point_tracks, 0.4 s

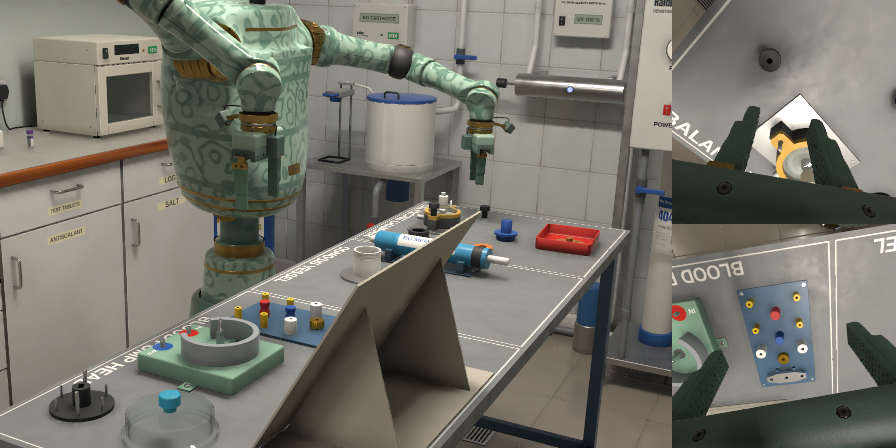R -141 -50 1629, -3 97 26, 40 -23 89, 110. L 369 -121 2365, -4 97 26, 13 26 -96, 44. Base. Camera 601, 3 -97 -26
0: (257.5, 129.2, 1.598)
1: (239.5, 202.6, 1.571)
2: (273.7, 188.2, 1.687)
10: (479.2, 131.6, 2.334)
11: (479.1, 179.5, 2.335)
12: (472.3, 174.3, 2.396)
base: (0.000, 0.000, 0.000)

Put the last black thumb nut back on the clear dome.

0: (257.5, 129.3, 1.598)
1: (239.6, 202.7, 1.571)
2: (273.7, 188.2, 1.686)
10: (487.4, 141.6, 2.370)
11: (495.2, 187.9, 2.384)
12: (473.1, 184.3, 2.419)
